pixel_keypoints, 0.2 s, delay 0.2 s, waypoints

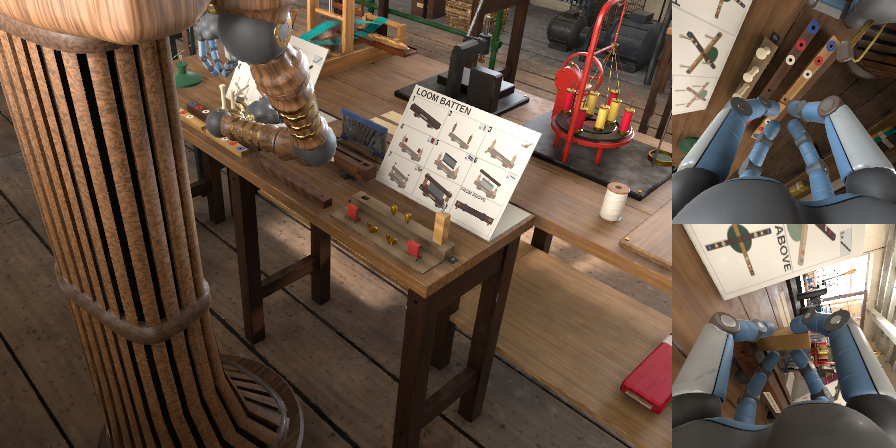R -131 -341 1972, 71 -18 67, 68 -7 -73, 44, tips 0 -32 176, 33 -7 176, -2 31 176, -32 8 176. L -362 -494 1979, -1 82 57, 55 48 -68, 23, tips 0 22 179, 21 0 178, 0 -21 178, -21 0 178. Base. Camera 1821, 1 -82 -57

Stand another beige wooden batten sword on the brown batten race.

R422338469443340476460328473t500494502i506507502m502507503r492491503 L383212500390271498382264501t500500500i500500500m500500500r500500500 B500500500
